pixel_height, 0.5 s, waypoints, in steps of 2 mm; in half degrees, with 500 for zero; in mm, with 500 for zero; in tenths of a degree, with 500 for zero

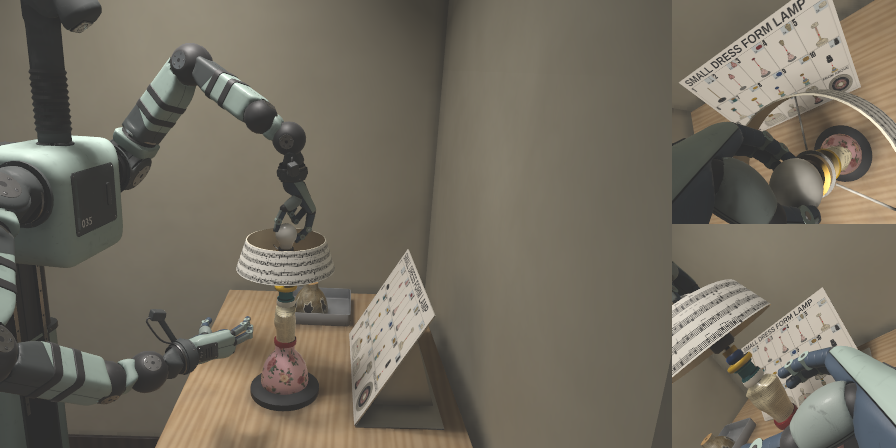R -203 505 1022, 6 -1 100, 100 -1 -6, 66, tips 13 0 105, 20 79 105, 5 78 105, -8 34 55. L -92 348 1143, -45 86 -22, -77 -50 -40, 38, tips 12 -12 104, 19 -62 105, 4 -62 105, -8 -36 47. Base. Camera 1457, 1 27 96, 100 -3 0

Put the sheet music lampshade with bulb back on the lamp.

R227322476500500500501t500500500i500500500m500500500r500500500 L287232555499629501485t501485497i499509498m501509497r500500500 B500500500
